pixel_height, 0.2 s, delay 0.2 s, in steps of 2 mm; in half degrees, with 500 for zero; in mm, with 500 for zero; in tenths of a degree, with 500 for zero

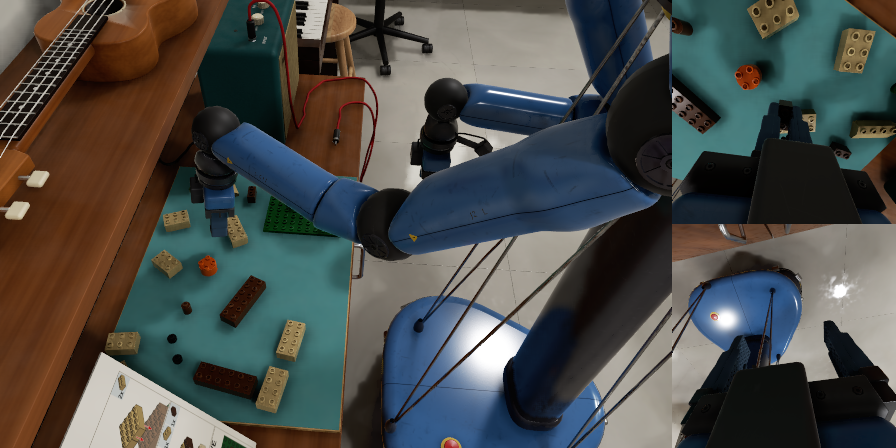R 199 769 761, 0 100 0, 8 0 100, 94. L -211 741 634, -14 99 -3, -22 0 98, 14. Base. Camera 1510, 1 76 65, 100 -1 0

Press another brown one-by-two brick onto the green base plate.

R427189370500500500500 L271218386500522500486 B500500500
